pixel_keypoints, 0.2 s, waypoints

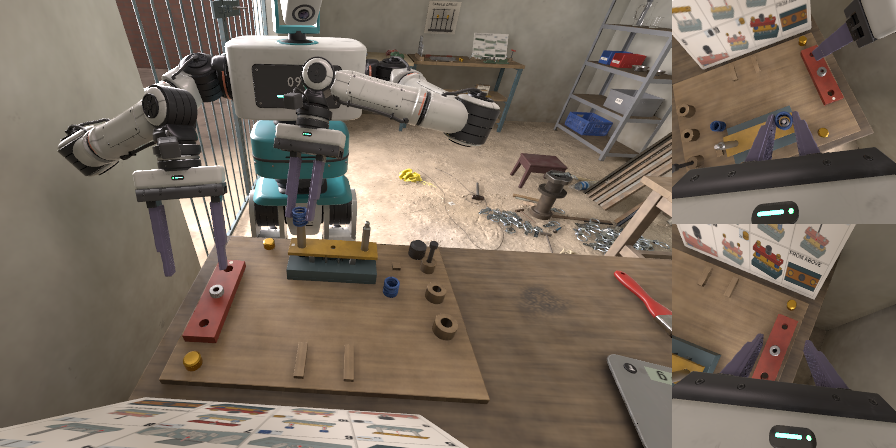R -243 71 536, 6 98 21, -98 10 -18, 76. L -72 -22 618, -15 98 14, -96 -18 20, 31. Base. Camera 1390, 3 -80 -60

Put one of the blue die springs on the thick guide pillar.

L473400509455486509473492513 B500500500
